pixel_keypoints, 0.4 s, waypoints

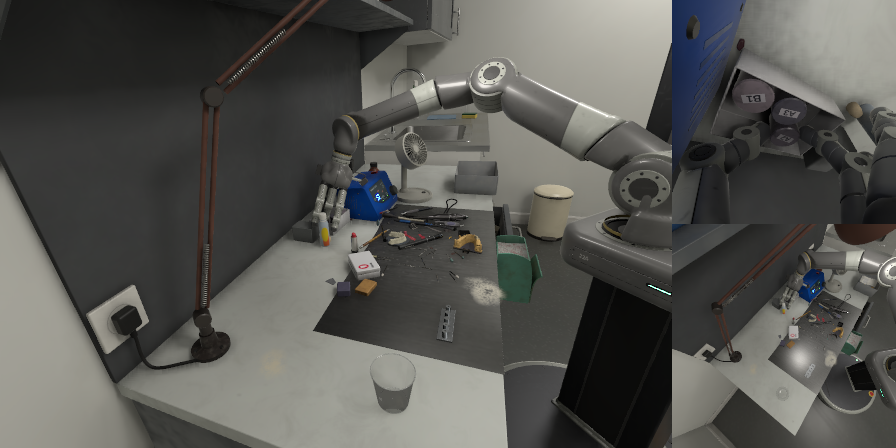R -36 -31 1079, -27 92 29, 2 31 -95, 33, tips 0 -28 176, 30 105 171, 0 28 178, -30 105 171. Camera 1285, -8 -91 -42

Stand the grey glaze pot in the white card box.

R498434502488484495488489509t500504499i500500500m500493499r500500500
